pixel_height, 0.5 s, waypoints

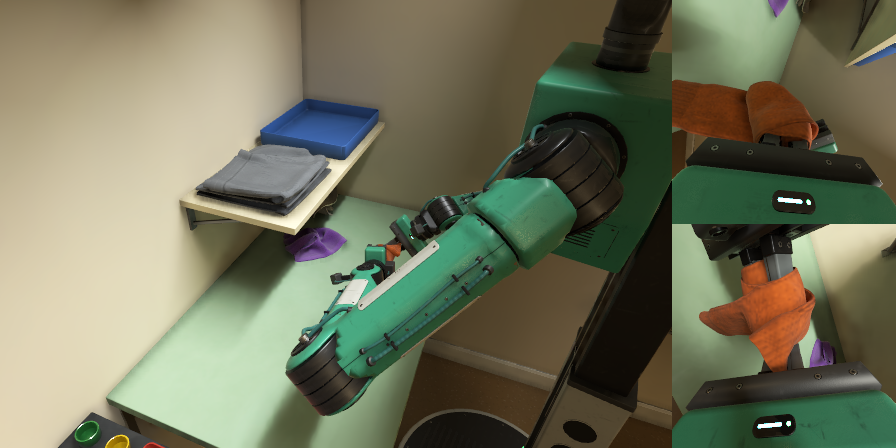R 137 750 945, -74 67 -4, -61 -66 43, 8. L 136 730 916, 26 34 90, -4 -93 37, 11. Base. Camera 953, 1 56 83, 100 -2 0

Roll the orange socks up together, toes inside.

R380254200500500500499 L381256222500500500497 B500500500
